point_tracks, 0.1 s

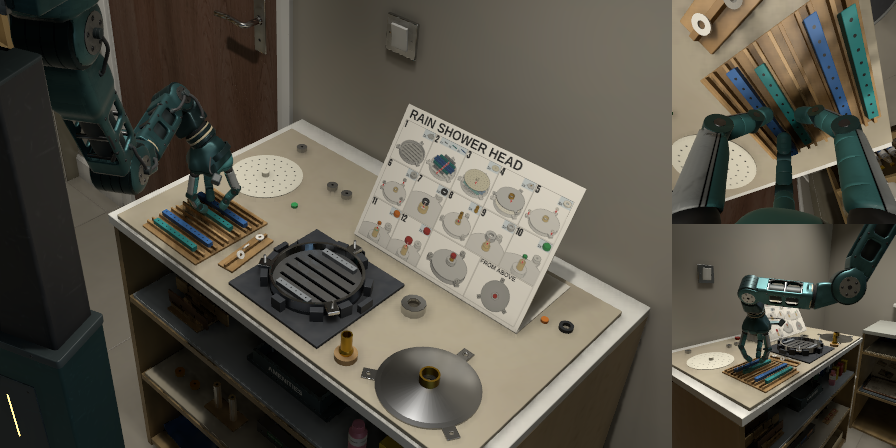R -265 -48 1862, -3 79 61, -97 -17 17, 29, tips 0 -23 152, 20 11 153, -20 11 152. Base. Camera 1171, 3 -79 -61
0: (208.1, 153.9, 1.788)
1: (222.2, 202.7, 1.858)
2: (200.6, 198.9, 1.866)
3: (0.000, -0.023, 0.152)
4: (0.020, 0.011, 0.153)
5: (-0.020, 0.011, 0.152)
base: (0.000, 0.000, 0.000)

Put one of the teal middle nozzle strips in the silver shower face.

0: (208.5, 160.1, 1.797)
1: (222.5, 208.5, 1.867)
2: (200.9, 204.6, 1.875)
5: (-0.019, 0.010, 0.152)
